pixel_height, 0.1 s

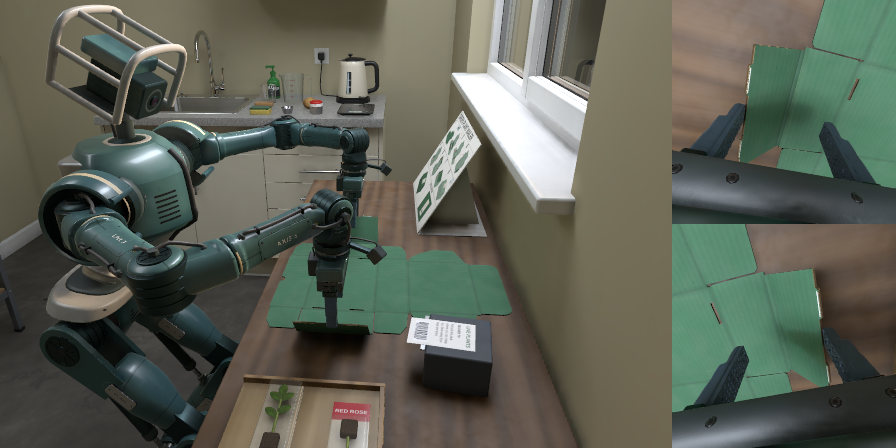R -12 543 819, 1 100 8, -12 8 -99, 81. L 37 543 1243, -2 100 -6, -11 -7 -99, 81. Base. Camera 618, -1 41 91, 100 2 0

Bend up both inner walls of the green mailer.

R335294086501500500499 L352216086499501500499 B500500500
